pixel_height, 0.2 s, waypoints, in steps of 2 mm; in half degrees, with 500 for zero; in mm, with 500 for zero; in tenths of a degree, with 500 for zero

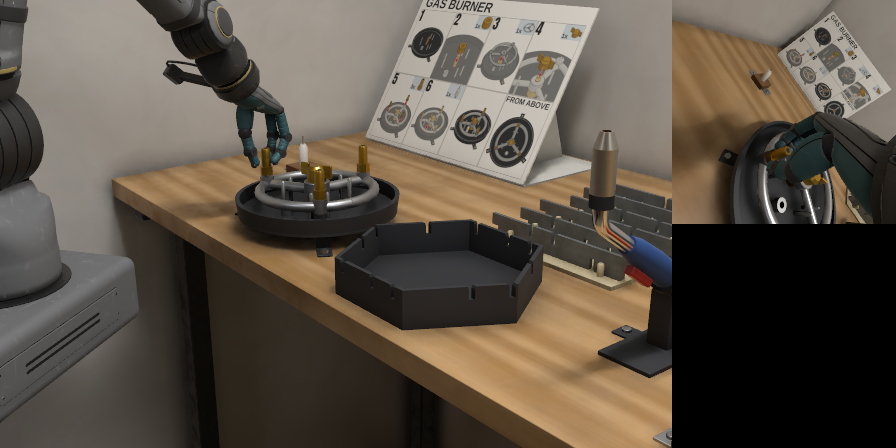R -112 315 1203, -1 100 -1, 67 2 74, 16, tips 13 25 104, 18 55 106, 3 53 105. Base. Camera 1255, -1 33 94, 100 2 0

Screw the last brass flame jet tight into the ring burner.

R264154472501444500499t500500500i500498500m500500500 B500500500
